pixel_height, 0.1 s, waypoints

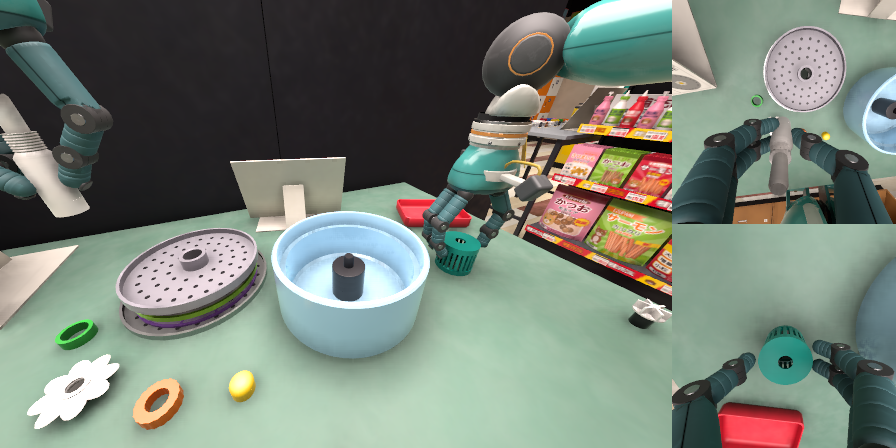R 198 202 293, 0 100 0, -98 0 -19, 62, tips 0 -40 145, 12 39 147, -12 39 146. L -234 55 180, 0 100 1, 98 0 19, 11, tips 0 14 144, 12 -13 146, -12 -14 146. Base. Head -11 30. Camera 249, 0 50 87, 100 0 0

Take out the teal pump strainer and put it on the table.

R462235057500500500501t500500500i500501500m500500500 L050171193500499500489t500478488i500519491m500520491 B500500500 E501500
